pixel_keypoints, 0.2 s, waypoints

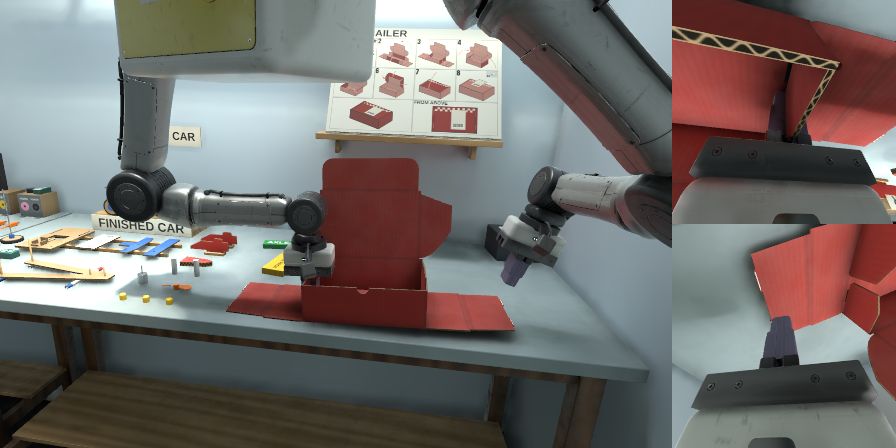R 324 97 766, -35 89 30, -93 -37 3, 0. L -51 144 841, 2 96 28, -99 -2 14, 3. Base. Camera 395, 4 -96 -28

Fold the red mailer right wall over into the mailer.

R720514507689598507679592507 L469523502470607499478606500 B500500500
